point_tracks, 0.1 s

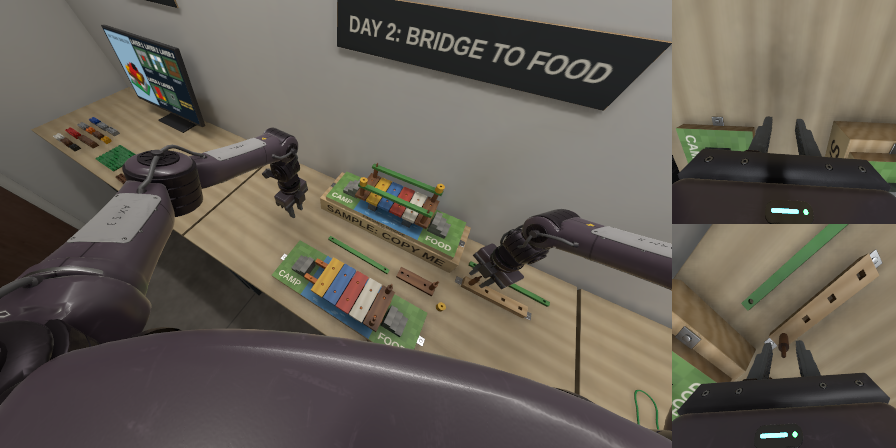R 445 168 698, 1 56 83, 38 76 -52, 33. L -146 -49 820, 0 55 83, 56 -69 46, 33. Base. Head 8 56. Camera 746, 0 -55 -83
0: (501.4, 261.0, 0.598)
1: (472.0, 269.6, 0.711)
2: (484.2, 284.9, 0.684)
10: (289.5, 187.2, 0.720)
11: (299.6, 205.0, 0.832)
12: (290.4, 214.6, 0.807)
base: (0.000, 0.000, 0.000)
head: (0.135, 0.978)

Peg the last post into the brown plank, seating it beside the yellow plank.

0: (497.5, 263.7, 0.612)
1: (469.3, 271.6, 0.726)
2: (481.2, 286.7, 0.698)
10: (289.4, 187.2, 0.720)
11: (299.5, 205.1, 0.832)
12: (290.3, 214.6, 0.807)
